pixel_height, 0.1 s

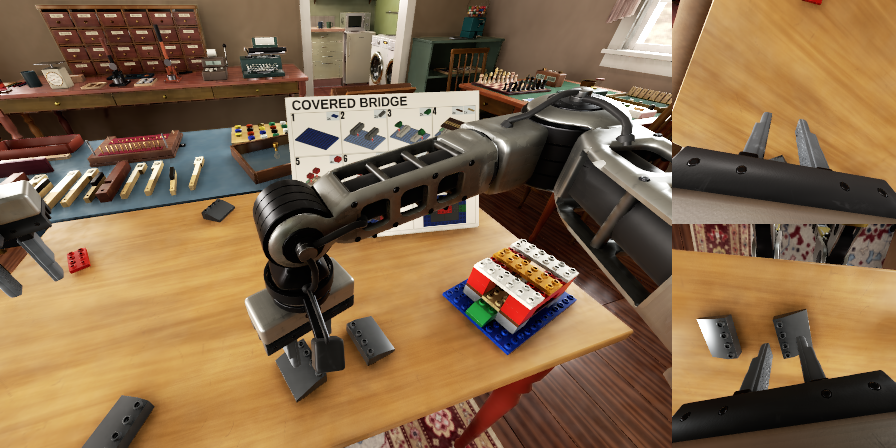R -37 357 190, 0 100 -1, -82 0 -57, 33. L -405 285 247, 0 100 0, 77 0 64, 33. Base. Camera 407, 0 62 79, 100 0 0

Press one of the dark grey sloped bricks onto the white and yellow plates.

R307346050500500500500 L032277122 B500500500
